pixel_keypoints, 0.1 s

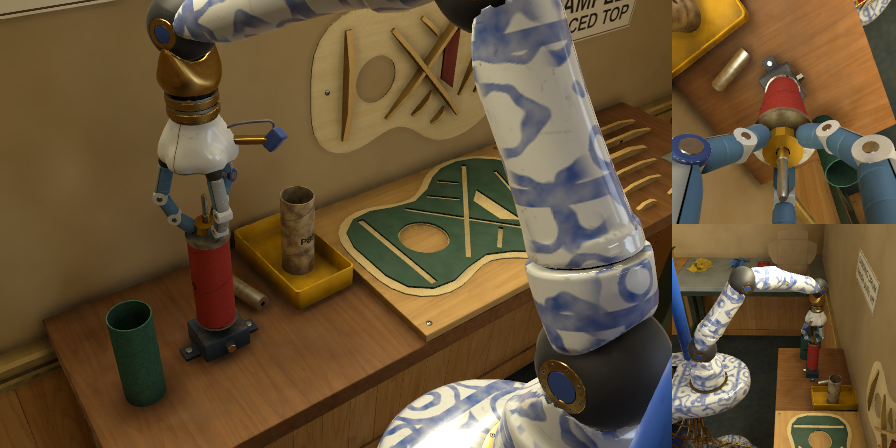R -162 -3 833, -2 81 59, -43 52 -74, 25, tips 0 -21 145, 18 9 145, -18 11 145. Base. Camera 706, 2 -81 -59

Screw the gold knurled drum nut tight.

R361368500382488489360500511t500510496i486494493m513491494 B500500500
